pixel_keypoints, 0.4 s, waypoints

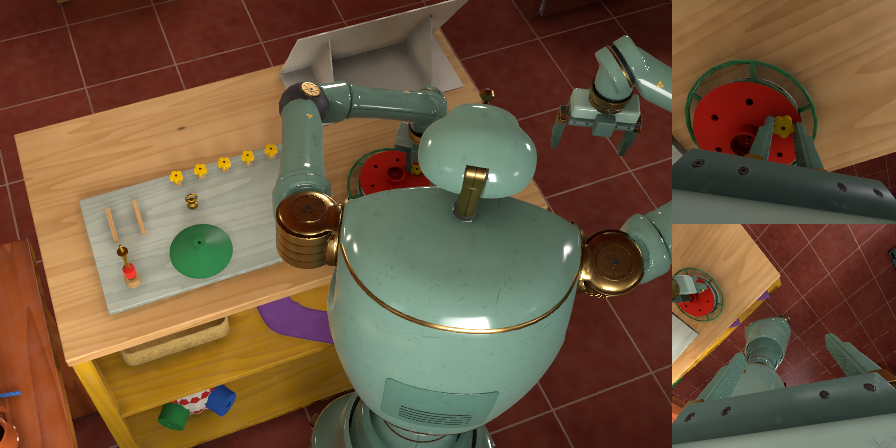R 458 -144 1561, -2 54 84, 99 11 -5, 110. L 184 -127 1942, -2 53 85, 96 24 -13, 28. Camera 2393, 2 -54 -84

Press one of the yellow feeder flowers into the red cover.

R768314501714373501786385501 L586366500593421499567410501
